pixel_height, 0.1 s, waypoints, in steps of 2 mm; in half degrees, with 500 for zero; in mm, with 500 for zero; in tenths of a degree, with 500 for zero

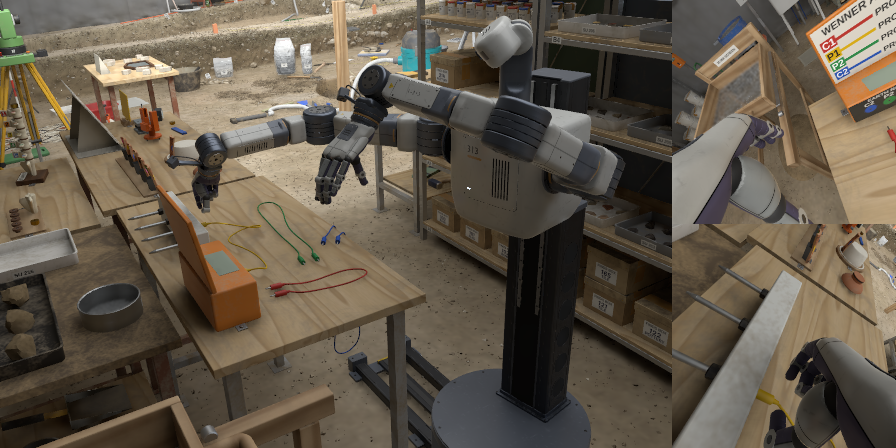R -435 713 1693, -5 99 -14, -42 11 90, 23, tips 16 19 107, 17 71 108, 6 44 74, -10 40 66, -21 39 60. L -20 491 1246, 0 100 0, 78 0 63, 96, tips 15 12 123, 21 -106 124, 4 -106 125, -13 -107 122, -28 -104 102. Base. Camera 1600, -3 42 91, 100 7 0

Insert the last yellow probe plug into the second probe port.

R202211443500499500493t500503498i500496499m500500500r500500500l500501499 L342187554 B500500501
